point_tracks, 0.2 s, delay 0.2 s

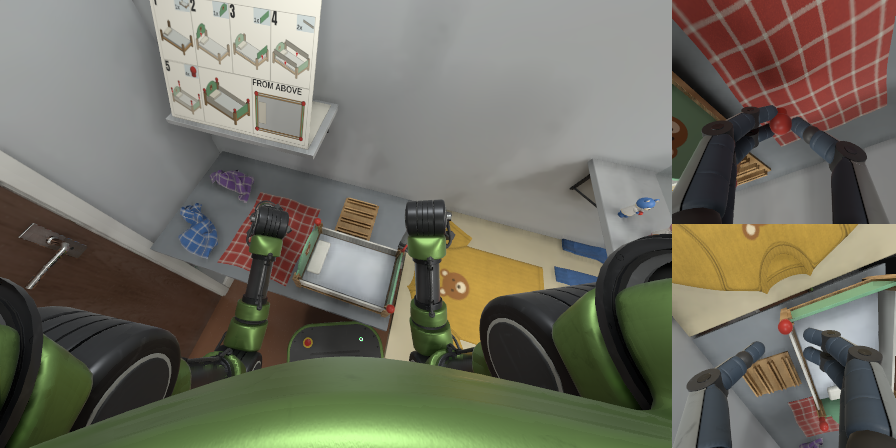R 223 42 721, 0 48 88, -56 73 -39, 42, tips 0 -30 146, 12 29 147, -12 29 147. L -189 6 833, 8 27 96, -63 -73 26, 14, tips 0 15 144, 12 -16 146, -12 -16 146. Base. Camera 844, 0 -47 -88
0: (422.6, 217.1, 0.615)
1: (414.2, 229.4, 0.733)
2: (405.1, 245.0, 0.708)
3: (0.000, -0.030, 0.146)
4: (0.012, 0.029, 0.147)
5: (-0.012, 0.029, 0.147)
10: (268.3, 214.0, 0.718)
11: (277.5, 221.0, 0.837)
12: (283.2, 228.2, 0.828)
13: (0.000, 0.015, 0.144)
14: (0.012, -0.016, 0.146)
15: (-0.012, -0.016, 0.146)
base: (0.000, 0.000, 0.000)

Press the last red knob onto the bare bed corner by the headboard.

10: (266.1, 235.9, 0.640)
11: (278.0, 241.9, 0.758)
12: (282.1, 246.3, 0.753)
13: (0.000, -0.002, 0.137)
14: (0.012, 0.002, 0.139)
15: (-0.012, 0.000, 0.140)
